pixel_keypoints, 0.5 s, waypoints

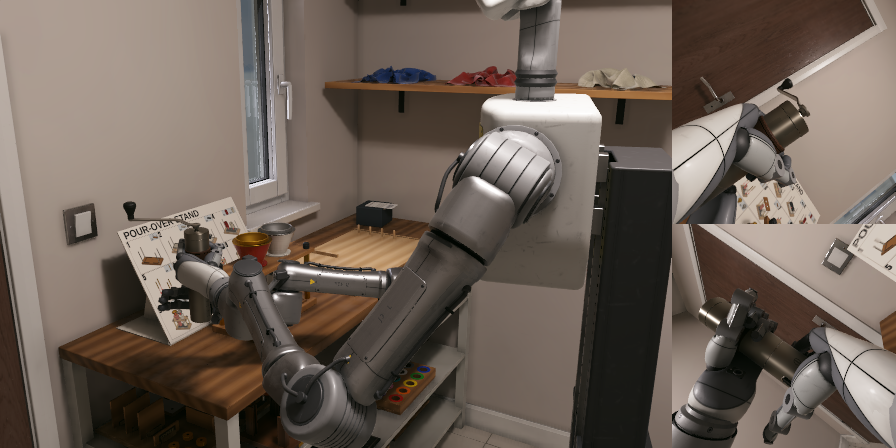R -285 160 1268, -37 11 -92, -90 -29 33, 104, tips 9 -11 133, 25 107 136, 6 113 135, -11 113 132. L -274 39 1326, -4 -47 88, 99 13 11, 0, tips 18 -41 121, 22 -46 100, 6 -33 91, -9 -28 80. Base. Camera 1564, -1 -96 -27

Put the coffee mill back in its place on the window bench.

R407583549404613554354585552t500500500i500504499m500500500r500500500 L358572500373527500363525500t510453475i499498457m499489466r500483471 B500500500
